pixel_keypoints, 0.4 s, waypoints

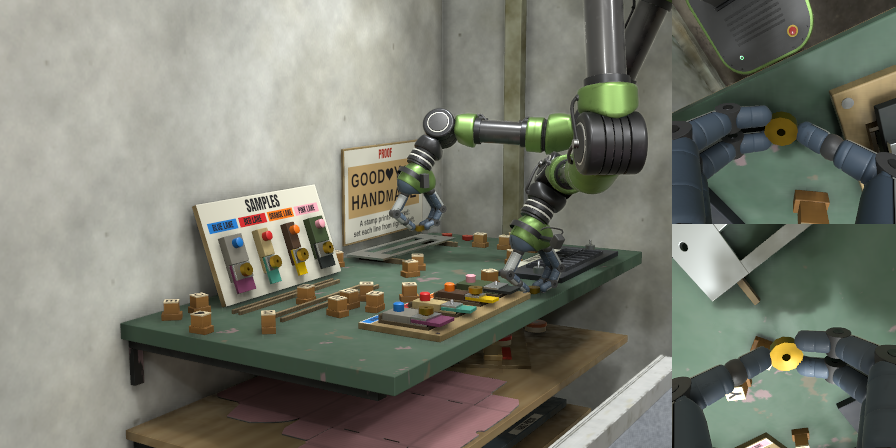R 187 14 2168, 6 98 18, 90 -14 41, 17, tips 0 -17 129, 12 17 131, -12 16 130. L 387 135 1888, 6 98 18, -90 13 -41, 18, tips 0 18 130, 12 -18 131, -12 -17 132. Base. Camera 435, -1 -99 -16

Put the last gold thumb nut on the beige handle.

R578430501577509502585507499t500503498i500496498m500496498 L693497498690589500699586497t500494496i500505497m500503497 B500501500
